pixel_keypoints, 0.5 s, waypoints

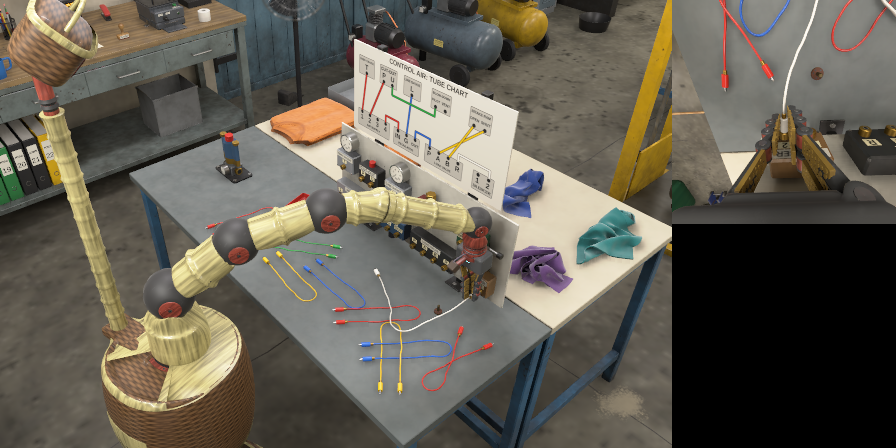R 396 201 1843, 10 74 66, -63 -47 62, 11. Base. Camera 1394, -2 -79 -61

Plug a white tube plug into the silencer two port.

R636558500640608497628595503 B500499500
